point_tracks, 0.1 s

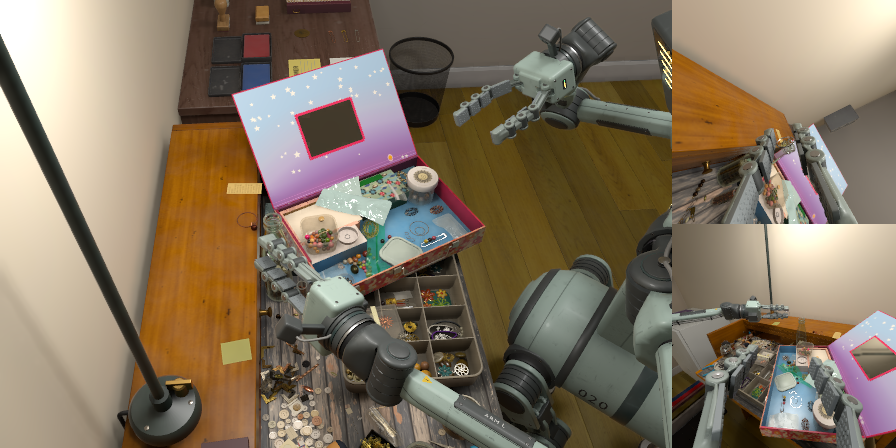R 228 -157 939, -79 59 -18, -50 -44 74, 76. L -91 46 830, -63 -51 58, 20 -83 -52, 26. Camera 856, 1 -67 -75
0: (535.8, 81.5, 0.961)
1: (501.9, 133.2, 0.903)
2: (460.3, 113.7, 0.974)
10: (322.9, 307.1, 0.760)
11: (271.7, 242.3, 0.818)
12: (267.0, 269.1, 0.842)

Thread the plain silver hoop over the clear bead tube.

0: (514.9, 94.4, 0.941)
1: (469.5, 143.3, 0.899)
2: (445.7, 130.4, 0.940)
10: (329.0, 306.2, 0.758)
11: (275.6, 244.4, 0.817)
12: (278.8, 263.1, 0.843)
